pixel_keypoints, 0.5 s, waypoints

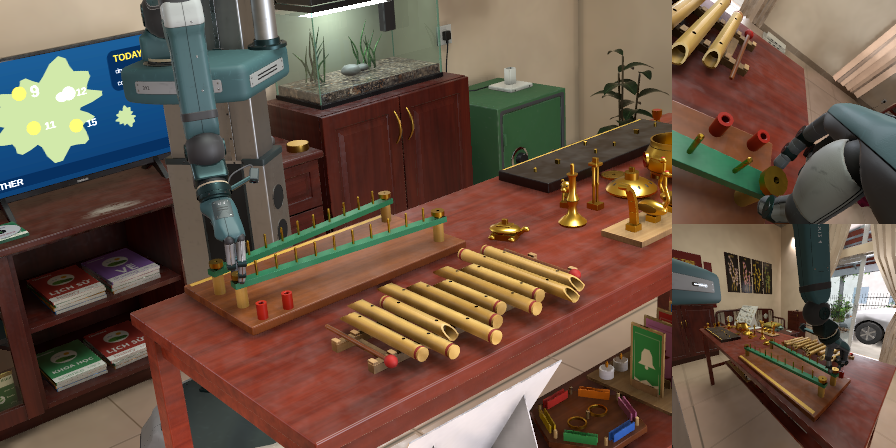R -180 88 1725, 10 93 36, 25 33 -91, 17, tips 13 24 124, 18 69 125, 7 45 69. Base. Camera 1551, -10 -93 -36

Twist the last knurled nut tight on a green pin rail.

R391478500401567495402572504t494517499i508482497m500500499 B500500500
